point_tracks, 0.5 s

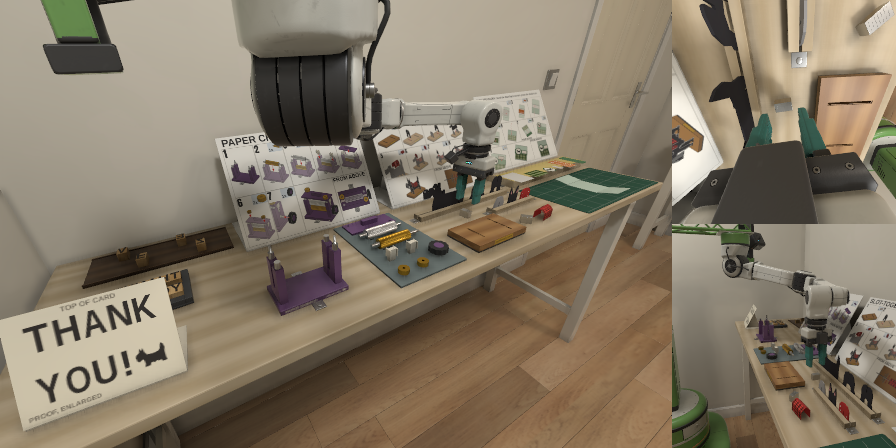R 385 -79 873, 5 88 48, 59 36 -72, 40. Base. Camera 414, -4 -89 -46
0: (474.1, 155.2, 0.816)
1: (458.0, 192.9, 0.895)
2: (476.7, 198.9, 0.852)
base: (0.000, 0.000, 0.000)

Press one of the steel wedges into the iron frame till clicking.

0: (473.2, 159.8, 0.824)
1: (457.3, 197.1, 0.901)
2: (475.5, 203.2, 0.857)
